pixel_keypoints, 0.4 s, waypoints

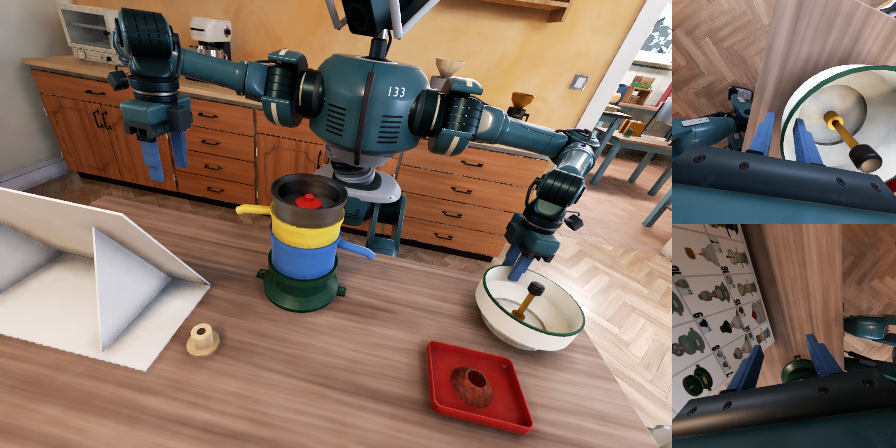R -308 -105 555, -14 83 54, 17 -52 84, 60. L 398 105 681, -12 83 55, -9 54 -84, 27. Base. Camera 481, 13 -83 -54

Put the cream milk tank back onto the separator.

R322312500319426500347403500 L697504504674574520670565487 B500500500
